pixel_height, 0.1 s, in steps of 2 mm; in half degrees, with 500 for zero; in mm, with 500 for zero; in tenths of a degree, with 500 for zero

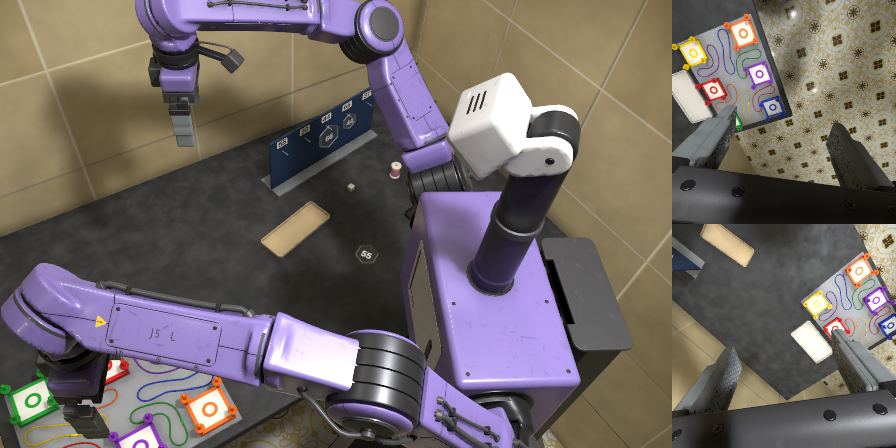R -209 718 784, 0 100 0, 6 0 -100, 94. L -254 765 317, 0 100 0, 6 0 -100, 94. Base. Camera 2049, 5 78 62, 100 -6 0

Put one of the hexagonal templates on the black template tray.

R188118664502499499500 L102390642 B500500500
